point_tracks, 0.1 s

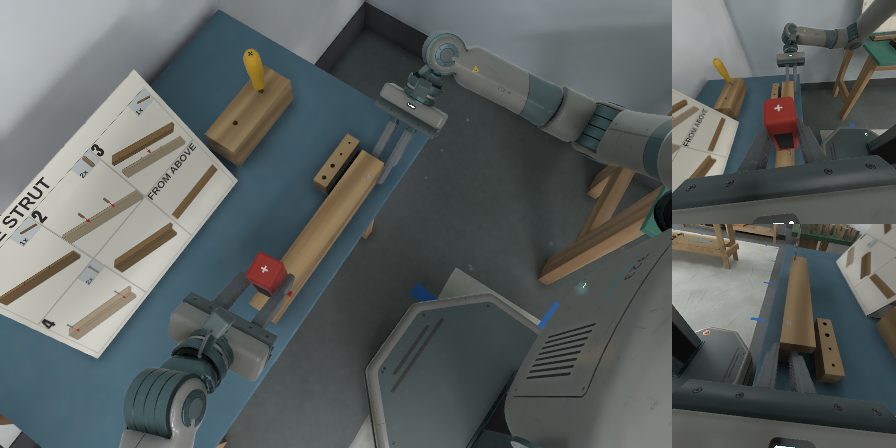R 79 -100 1064, -45 81 38, -83 -54 18, 18. L -96 78 799, 35 -46 81, 89 42 -14, 42. Base. Camera 1002, 0 -31 -95
0: (404.7, 119.4, 1.019)
1: (382.8, 177.6, 1.060)
2: (366.8, 167.8, 1.067)
10: (229.6, 325.1, 0.702)
11: (288.8, 284.6, 0.795)
12: (252.7, 266.5, 0.804)
base: (0.000, 0.000, 0.000)

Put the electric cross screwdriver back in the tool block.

0: (404.5, 119.5, 1.020)
1: (378.8, 175.4, 1.062)
2: (370.3, 170.2, 1.066)
10: (221.2, 307.5, 0.685)
11: (280.6, 267.5, 0.778)
12: (250.0, 251.6, 0.786)
